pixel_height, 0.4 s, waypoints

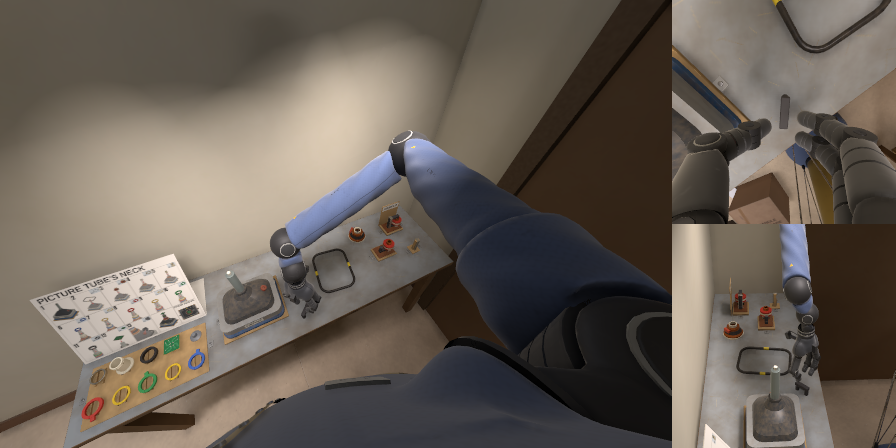R -129 871 353, 1 100 0, 94 -1 -33, 32, tips 0 -28 176, 15 26 178, -15 26 178. Base. Camera 971, 0 75 66, 100 0 0

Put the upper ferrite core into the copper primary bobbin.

R302305075500499501501t500501500i500500500m500500500 B500500500
